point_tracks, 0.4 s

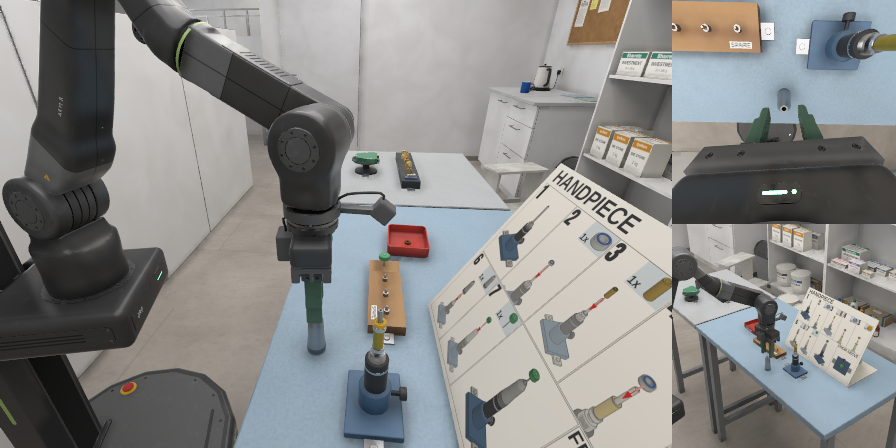R -29 109 481, 0 89 45, 1 45 -89, 40. Camera 1254, 0 -89 -45
0: (311.7, 224.9, 0.426)
1: (315.2, 287.7, 0.507)
2: (313.2, 315.8, 0.454)

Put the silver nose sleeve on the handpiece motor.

0: (313.1, 253.3, 0.445)
1: (316.2, 309.5, 0.526)
2: (314.5, 338.9, 0.473)
